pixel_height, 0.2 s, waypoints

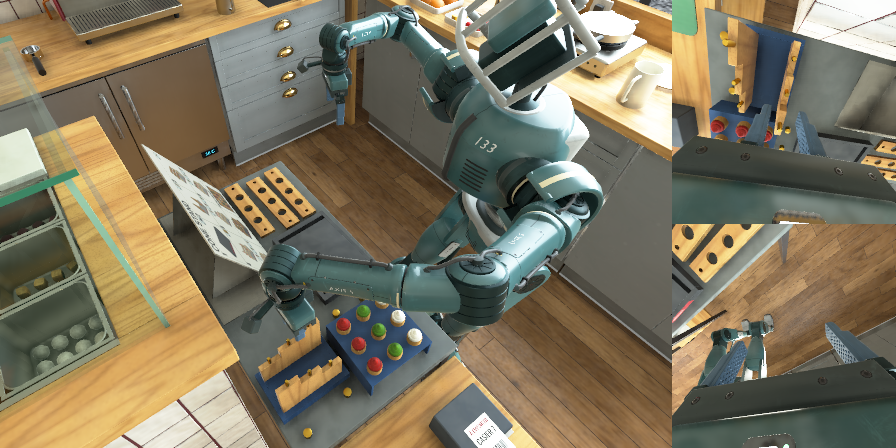R -13 750 1056, -1 100 0, -24 0 97, 110. L -95 796 395, 0 100 0, -58 0 81, 36. Base. Camera 966, -1 77 64, 100 1 0

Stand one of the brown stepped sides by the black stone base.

R334107216 L292328156 B500500500
